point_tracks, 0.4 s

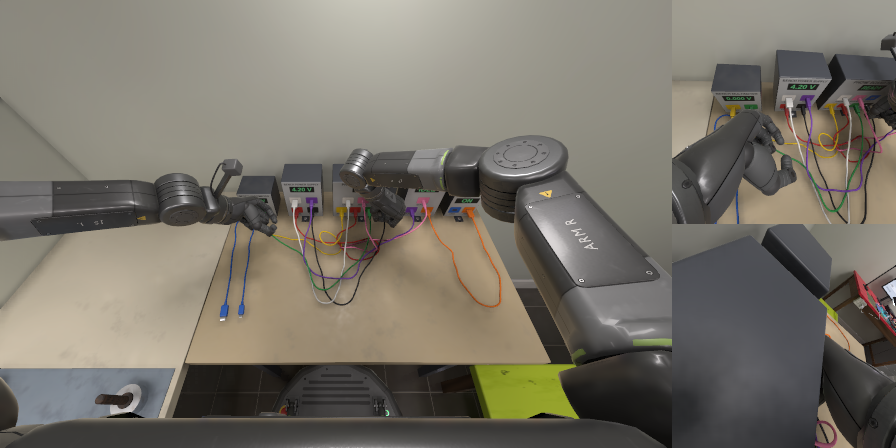R 144 -6 714, -6 64 77, 100 8 2, 0, tips 14 38 107, 19 52 109, 6 45 63, -11 43 56, -22 42 51. L -146 8 591, 66 58 48, 16 52 -84, 8, tips 18 -30 107, 18 -64 108, 7 -43 74, -10 -40 66, -21 -39 59. Base. Head 0 50. Camera 1384, 0 -62 -79
0: (393.5, 191.3, 0.622)
1: (380.1, 220.8, 0.714)
2: (386.8, 221.3, 0.714)
3: (0.014, 0.038, 0.107)
4: (0.019, 0.052, 0.109)
5: (0.006, 0.045, 0.063)
6: (-0.011, 0.043, 0.056)
7: (-0.022, 0.042, 0.051)
10: (234.0, 195.5, 0.533)
11: (275.6, 229.5, 0.579)
12: (276.1, 223.4, 0.602)
13: (0.018, -0.030, 0.107)
14: (0.018, -0.064, 0.108)
15: (0.007, -0.043, 0.074)
16: (-0.010, -0.040, 0.066)
17: (-0.021, -0.039, 0.059)
base: (0.000, 0.000, 0.000)
head: (0.001, 0.873)

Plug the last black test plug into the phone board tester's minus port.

0: (393.7, 188.5, 0.625)
1: (380.0, 216.1, 0.722)
2: (386.6, 216.6, 0.722)
3: (0.019, 0.053, 0.098)
4: (0.022, 0.038, 0.098)
10: (234.0, 195.4, 0.533)
11: (275.5, 229.5, 0.579)
12: (276.1, 223.5, 0.603)
13: (0.017, -0.030, 0.106)
14: (0.017, -0.064, 0.108)
15: (0.007, -0.043, 0.073)
